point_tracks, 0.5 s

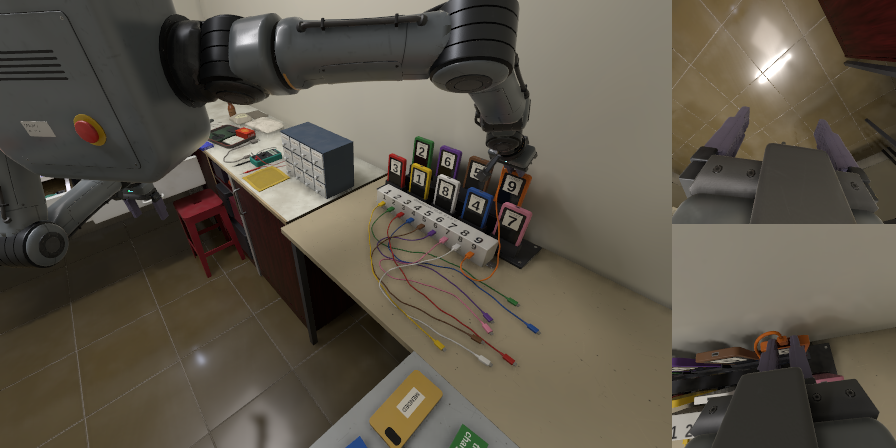R 497 -151 845, 59 26 76, 62 46 -64, 18. L -630 -34 1044, 5 78 62, 98 7 -18, 94. Base. Camera 672, -5 -78 -62
0: (509.3, 148.7, 0.753)
1: (509.3, 165.7, 0.857)
2: (523.2, 170.6, 0.833)
10: (133.0, 182.3, 0.970)
11: (164.1, 214.1, 1.034)
12: (134.7, 211.8, 1.055)
base: (0.000, 0.000, 0.000)

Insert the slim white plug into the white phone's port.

0: (507.5, 143.2, 0.710)
1: (506.2, 164.4, 0.814)
2: (521.4, 168.4, 0.790)
